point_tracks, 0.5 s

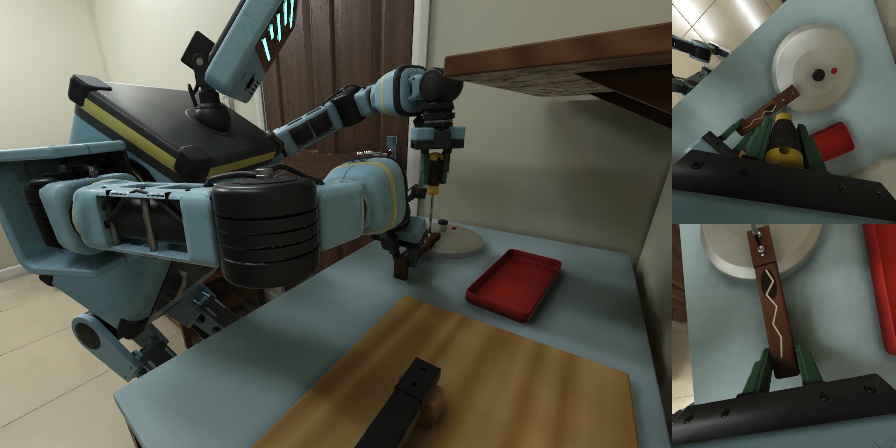R 157 79 682, 32 70 64, 78 18 -59, 32. L 239 -110 731, 3 94 33, 100 -4 1, 33. Base. Camera 349, -3 -94 -33
0: (393.9, 220.4, 0.606)
1: (394.0, 255.0, 0.698)
2: (414.9, 260.6, 0.667)
10: (436.9, 126.3, 0.692)
11: (443.7, 177.6, 0.732)
12: (422.1, 178.4, 0.731)
base: (0.000, 0.000, 0.000)

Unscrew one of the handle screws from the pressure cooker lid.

0: (393.9, 220.4, 0.606)
1: (400.2, 256.7, 0.688)
2: (408.3, 258.8, 0.677)
10: (437.6, 125.9, 0.696)
11: (436.1, 178.0, 0.728)
12: (430.2, 176.7, 0.745)
